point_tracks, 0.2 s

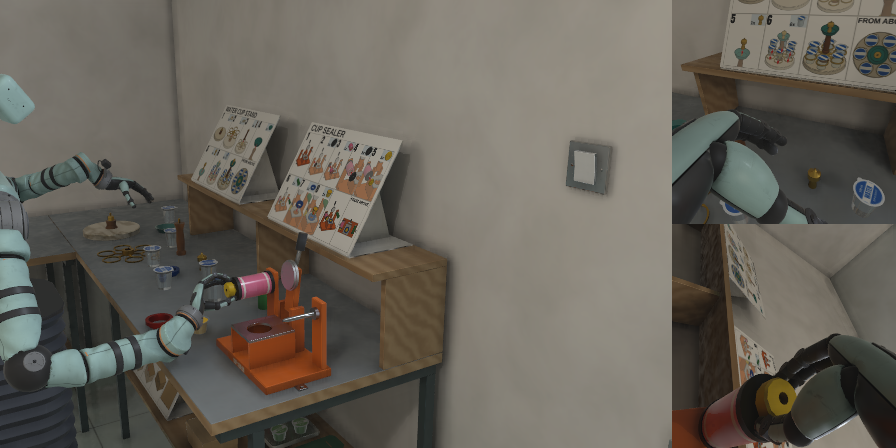R -258 160 1586, 84 -14 52, -38 -84 40, 31, tips 11 17 105, 18 60 106, 4 61 105. L -596 -68 2015, 67 74 -2, -31 26 -92, 76, tips 13 5 104, 18 -83 106, 3 -84 105. Base. Camera 731, 0 -96 -27
0: (179.8, 299.1, 1.524)
1: (231.2, 298.7, 1.576)
2: (224.6, 280.1, 1.596)
3: (0.011, 0.017, 0.105)
4: (0.018, 0.060, 0.106)
5: (0.004, 0.061, 0.105)
10: (114.7, 171.8, 2.017)
11: (131.5, 204.3, 1.971)
12: (149.7, 197.2, 2.060)
13: (0.013, 0.005, 0.104)
14: (0.018, -0.083, 0.106)
15: (0.003, -0.084, 0.105)
base: (0.000, 0.000, 0.000)

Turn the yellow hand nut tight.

0: (179.7, 299.5, 1.526)
1: (229.1, 297.1, 1.587)
2: (226.6, 282.2, 1.587)
3: (0.015, 0.032, 0.102)
4: (0.017, 0.051, 0.104)
5: (0.004, 0.057, 0.104)
10: (114.6, 171.8, 2.017)
11: (131.5, 204.3, 1.971)
12: (149.6, 197.2, 2.060)
